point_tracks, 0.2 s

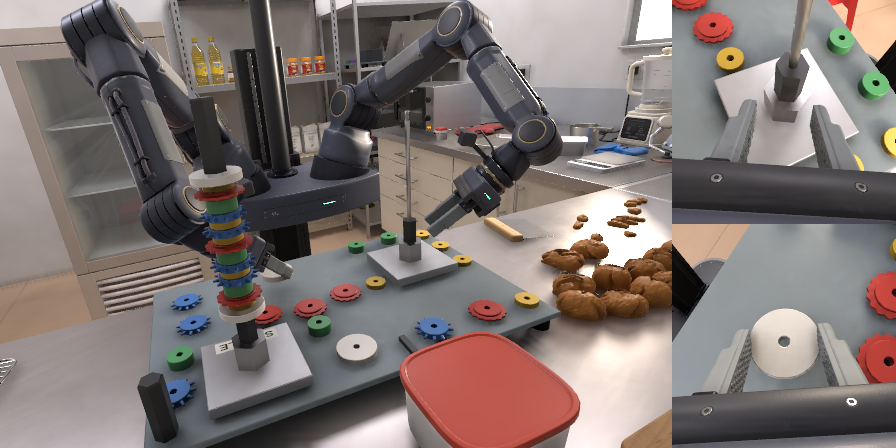R -112 79 732, 50 42 76, 78 17 -60, 53. L 183 -1 761, -70 62 35, 12 -38 92, 44. Base. Camera 1213, -8 -93 -36
0: (226.2, 240.8, 0.641)
1: (259.5, 262.1, 0.754)
2: (287.1, 271.3, 0.710)
10: (485.7, 180.4, 0.719)
11: (431.0, 216.5, 0.790)
12: (434.5, 229.3, 0.732)
base: (0.000, 0.000, 0.000)

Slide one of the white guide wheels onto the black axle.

0: (231.7, 212.4, 0.637)
1: (266.8, 238.5, 0.747)
2: (291.0, 245.7, 0.708)
10: (509.4, 176.0, 0.709)
11: (450.9, 214.7, 0.773)
12: (461.1, 228.7, 0.709)
